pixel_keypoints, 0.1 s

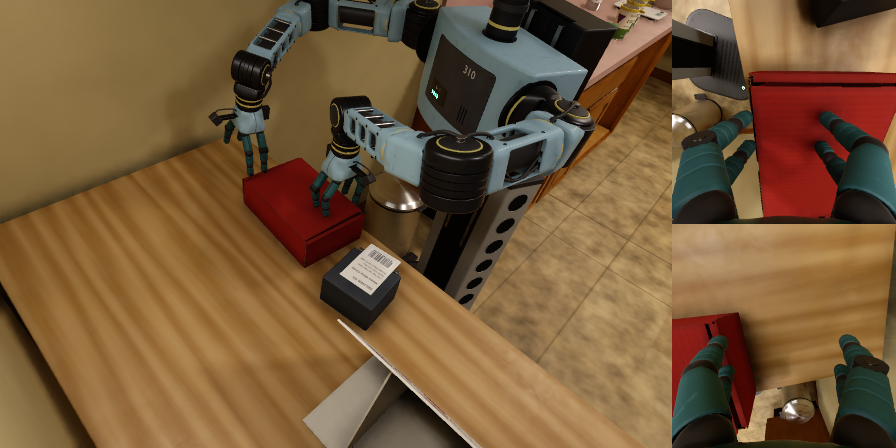R -224 -176 1097, -20 69 70, -55 -67 50, 112, tips 19 -66 131, 19 66 131, -19 67 131, -19 -66 131. L 2 -55 1010, -12 71 69, -77 38 -52, 69, tips 19 45 132, 19 -41 132, -19 -40 132, -19 44 131. Base. Camera 1541, 11 -71 -70

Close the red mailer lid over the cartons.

R412335504419419509397373503t500501500i500500500m500500500r500518505 L507404509482479504515456511t500505500i500492500m500492500r500505500 B500500500
